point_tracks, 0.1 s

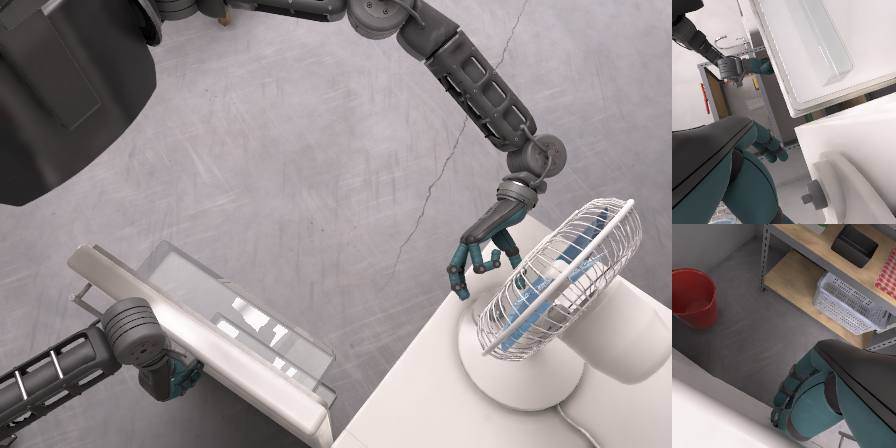R -247 255 1000, 40 3 92, -47 87 18, 3, tips 18 42 123, 21 59 125, 4 60 125, -12 60 122. L 253 101 921, 16 99 -7, 99 -15 8, 80, tips 17 0 124, 23 -90 125, 7 -99 125, -10 -40 66. Camera 1810, -1 -41 -91
0: (146.6, 383.7, 0.890)
1: (197.3, 362.6, 0.998)
2: (191.8, 373.1, 1.002)
3: (0.018, 0.042, 0.123)
4: (0.021, 0.059, 0.125)
5: (0.004, 0.060, 0.125)
6: (-0.012, 0.060, 0.122)
10: (478.2, 212.6, 0.929)
11: (520.6, 280.5, 0.924)
12: (461.3, 290.4, 0.917)
13: (0.017, 0.000, 0.124)
14: (0.023, -0.090, 0.125)
15: (0.007, -0.099, 0.125)
16: (-0.010, -0.040, 0.066)

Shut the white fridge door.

0: (165.3, 354.2, 0.911)
1: (215.0, 335.2, 1.018)
2: (208.7, 351.1, 1.022)
3: (0.014, 0.032, 0.125)
4: (0.021, 0.060, 0.125)
5: (0.004, 0.059, 0.126)
6: (-0.013, 0.060, 0.122)
10: (476.2, 181.7, 0.922)
11: (517.5, 250.3, 0.917)
12: (460.0, 259.4, 0.910)
13: (0.015, -0.002, 0.125)
14: (0.023, -0.091, 0.125)
15: (0.007, -0.093, 0.125)
